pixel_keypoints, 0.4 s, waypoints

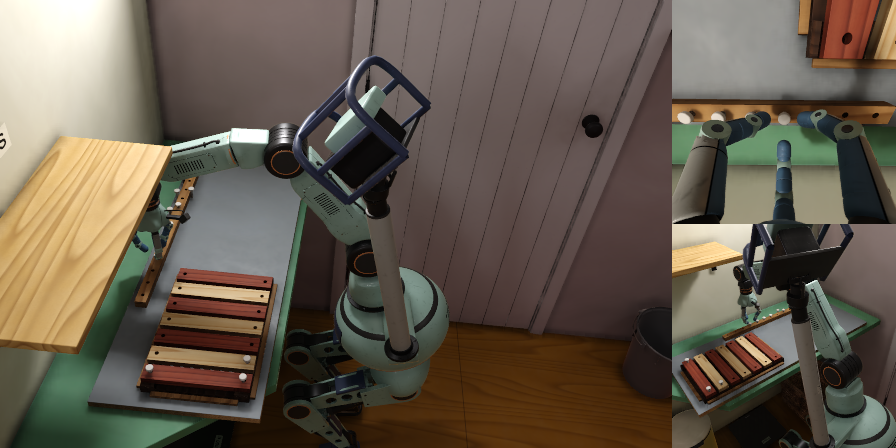R -477 64 1696, -7 76 65, -55 52 -65, 36, tips 0 -26 147, 22 13 147, -22 13 146. Base. Camera 1262, 6 -76 -65

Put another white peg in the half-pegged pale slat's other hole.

R315486502327530501314545504t500505500i496497500m504498500 B500500500
